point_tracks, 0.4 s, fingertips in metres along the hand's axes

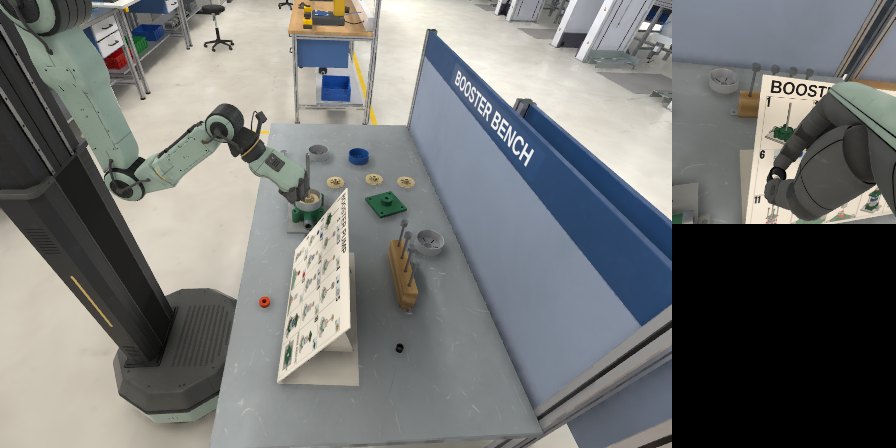R -108 -80 911, 12 53 84, 87 35 -35, 4, tips 19 39 148, 21 70 150, 8 54 76, -13 52 68. Base. Camera 808, 4 -73 -68
0: (284.9, 164.5, 0.810)
1: (292.2, 192.5, 0.915)
2: (299.4, 195.3, 0.907)
3 thumb: (0.019, 0.039, 0.148)
4 index: (0.021, 0.070, 0.150)
5 middle: (0.008, 0.054, 0.076)
6 ring: (-0.013, 0.052, 0.068)
base: (0.000, 0.000, 0.000)

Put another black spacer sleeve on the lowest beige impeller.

0: (292.1, 134.7, 0.852)
1: (298.4, 164.6, 0.957)
2: (304.3, 166.6, 0.951)
3 thumb: (0.021, 0.054, 0.144)
4 index: (0.024, 0.055, 0.145)
5 middle: (0.008, 0.053, 0.076)
